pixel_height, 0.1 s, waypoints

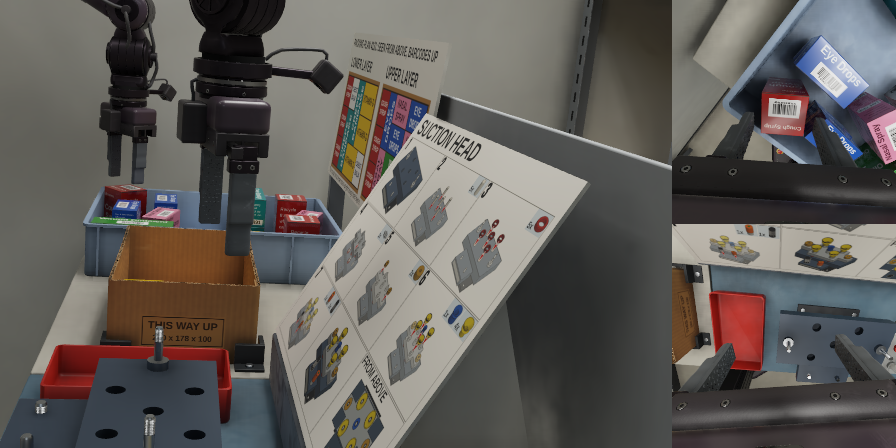R -89 188 799, 0 100 0, 33 0 -94, 110. L -350 286 1554, 0 100 1, 72 0 -70, 64. Base. Camera 409, 2 22 98, 100 -9 0

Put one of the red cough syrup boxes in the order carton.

R222226221500500500500 L125183104500500501500 B500499500
